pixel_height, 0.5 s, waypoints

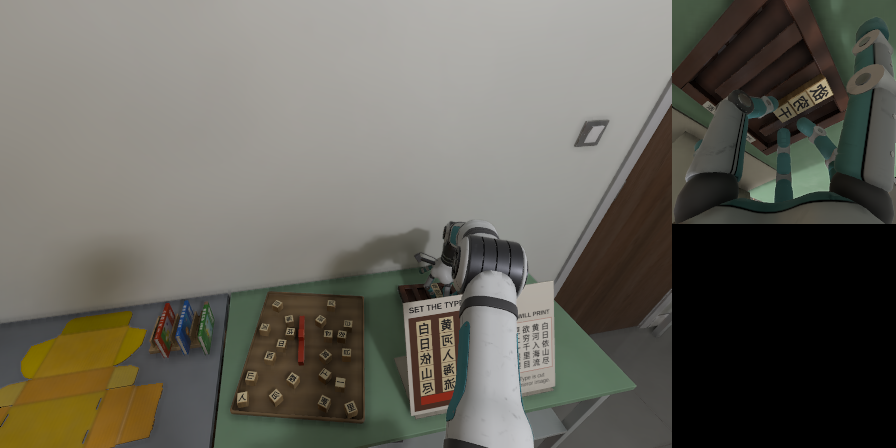R 354 811 725, 0 100 0, 99 0 11, 34, tips 0 -25 147, 103 -33 138, 15 20 146, -15 20 147, -107 -35 135. Base. Camera 876, 0 58 81, 100 0 0

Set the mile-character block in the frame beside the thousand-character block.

R420295102499502500506t500497500i509496492m501502501r499502500l495498495 B500500500
